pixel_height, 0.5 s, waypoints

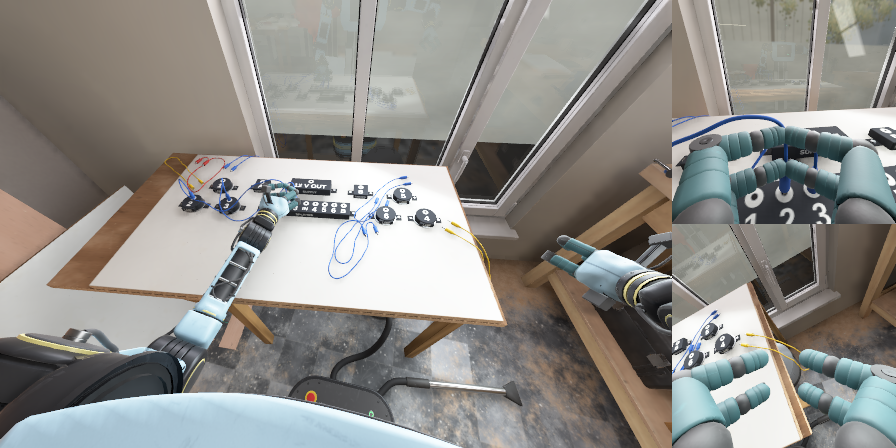R 470 401 241, 16 62 77, 85 30 -43, 25, tips 19 -21 109, 19 21 109, -19 21 109, -19 -21 109. L -163 489 561, 23 5 97, 97 0 -23, 0, tips 19 5 108, 19 -4 108, -19 -4 109, -19 8 108. Base. Head 12 50. Camera 589, 0 77 64, 100 0 0

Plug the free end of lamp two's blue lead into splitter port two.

R563256189500500500499t500500500i500500499m500500499r500500499 L286189086499500500500t500487489i500517483m500517482r500483483
